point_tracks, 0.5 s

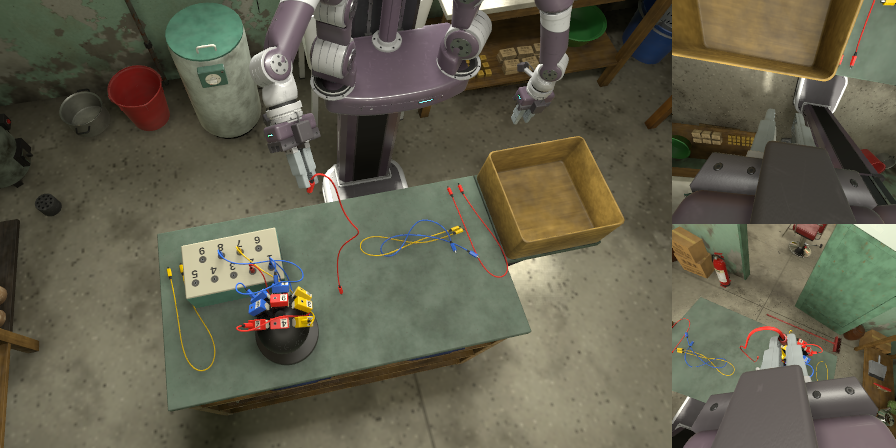R -58 -88 949, 29 92 28, -72 40 -57, 11. L 571 -328 1460, -3 41 91, -98 16 -10, 26. Base. Camera 1446, 1 -41 -91
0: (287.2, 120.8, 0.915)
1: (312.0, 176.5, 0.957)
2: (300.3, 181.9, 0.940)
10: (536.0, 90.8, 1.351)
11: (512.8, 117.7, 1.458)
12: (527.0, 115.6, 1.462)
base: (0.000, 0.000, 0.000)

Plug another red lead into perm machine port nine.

0: (229.3, 129.8, 0.971)
1: (246.2, 185.4, 1.008)
2: (237.1, 187.6, 1.000)
10: (536.0, 90.9, 1.350)
11: (512.8, 117.8, 1.458)
12: (527.0, 115.7, 1.462)
